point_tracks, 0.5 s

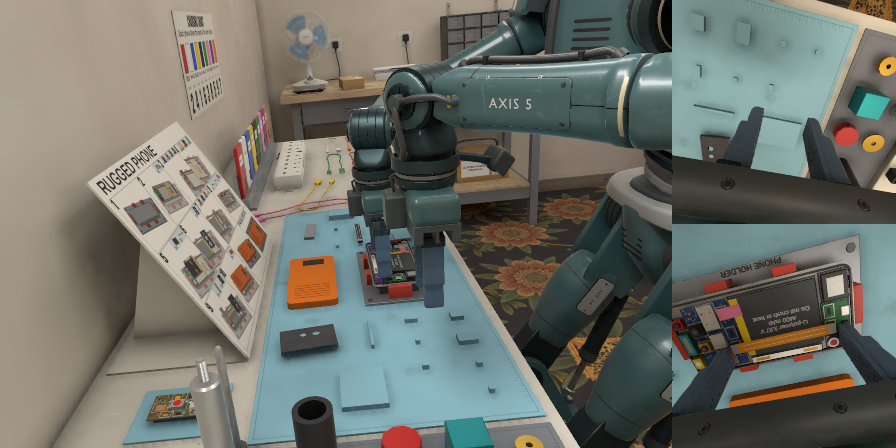R 73 52 879, 10 93 35, 3 35 -94, 102. L 104 69 598, 9 93 35, 3 35 -94, 40. Base. Camera 408, -9 -93 -35
0: (374.3, 184.6, 0.837)
1: (375.6, 240.5, 0.936)
2: (383.7, 270.4, 0.821)
10: (424.8, 181.7, 0.556)
11: (433.6, 297.3, 0.570)
12: (423.2, 272.9, 0.626)
base: (0.000, 0.000, 0.000)

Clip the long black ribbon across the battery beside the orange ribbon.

0: (374.1, 181.5, 0.835)
1: (376.0, 239.8, 0.926)
2: (382.9, 265.0, 0.828)
10: (424.6, 181.8, 0.556)
11: (433.4, 297.5, 0.570)
12: (423.0, 273.0, 0.626)
